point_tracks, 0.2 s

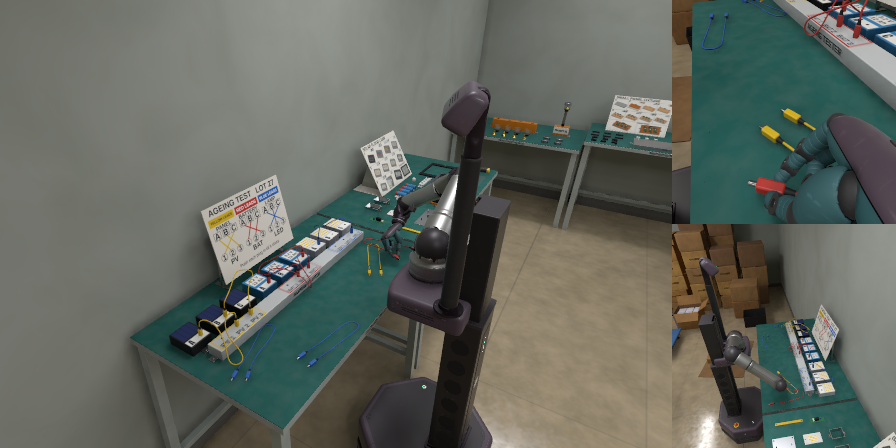R 254 130 1863, 23 97 -12, -93 18 -33, 0, tips 16 37 124, 16 60 126, 6 44 68, -10 40 60, -21 39 54. Base. Camera 1040, 0 -88 -47
0: (387.7, 226.1, 1.877)
1: (396.5, 252.9, 1.866)
2: (392.4, 253.8, 1.860)
3: (0.016, 0.037, 0.124)
4: (0.016, 0.060, 0.126)
5: (0.006, 0.044, 0.068)
6: (-0.010, 0.040, 0.060)
7: (-0.021, 0.039, 0.054)
base: (0.000, 0.000, 0.000)

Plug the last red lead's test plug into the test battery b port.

0: (387.7, 225.3, 1.874)
1: (396.4, 252.1, 1.864)
2: (392.2, 253.0, 1.857)
3: (0.016, 0.044, 0.122)
4: (0.017, 0.052, 0.124)
5: (0.006, 0.044, 0.065)
6: (-0.010, 0.040, 0.059)
7: (-0.021, 0.040, 0.053)
